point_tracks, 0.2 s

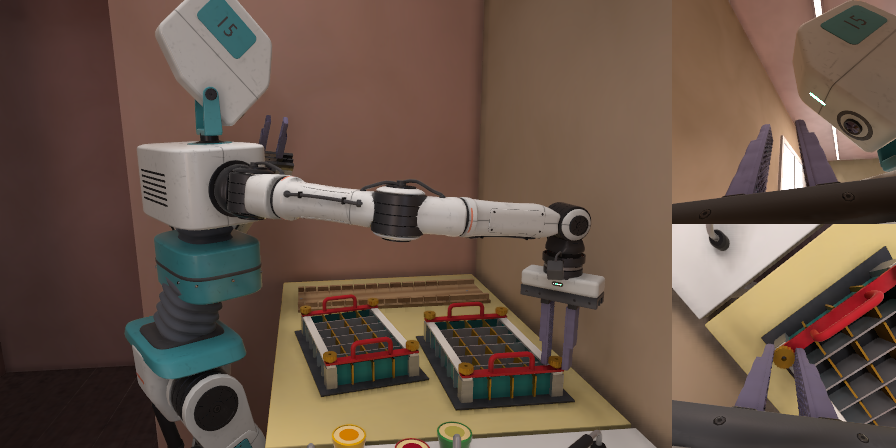R 405 248 938, 3 98 21, -76 -12 64, 25. L -144 -245 1239, 25 -61 -76, -96 -5 -27, 30. Base. Camera 1347, -3 -98 -21
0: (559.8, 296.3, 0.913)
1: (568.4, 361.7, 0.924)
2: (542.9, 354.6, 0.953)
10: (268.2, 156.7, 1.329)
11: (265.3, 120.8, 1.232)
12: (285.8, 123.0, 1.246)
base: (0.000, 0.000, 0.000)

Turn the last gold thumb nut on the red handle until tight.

0: (559.5, 296.0, 0.914)
1: (570.5, 364.1, 0.915)
2: (540.6, 351.8, 0.964)
10: (268.2, 156.8, 1.330)
11: (265.3, 120.8, 1.232)
12: (285.8, 123.1, 1.246)
